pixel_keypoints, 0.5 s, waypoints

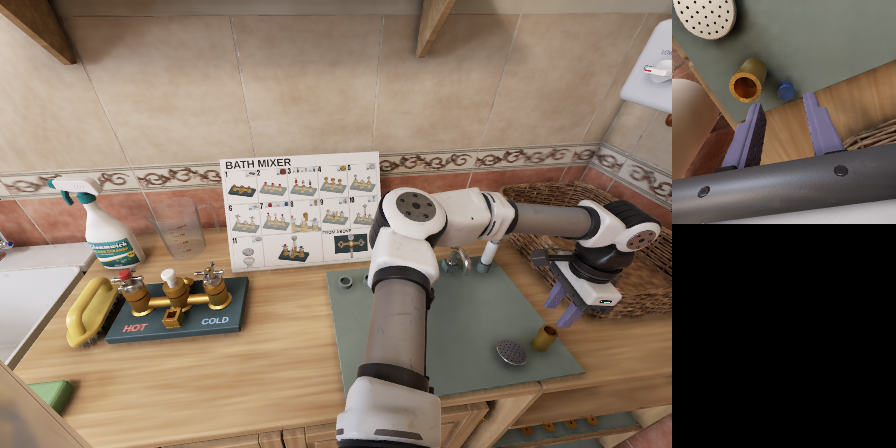R 454 181 602, 0 80 61, 5 -60 79, 36. Base. Head 28 37. Camera 1473, 0 -80 -61

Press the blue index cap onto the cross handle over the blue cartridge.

R749583526726659524712624522 B500500500
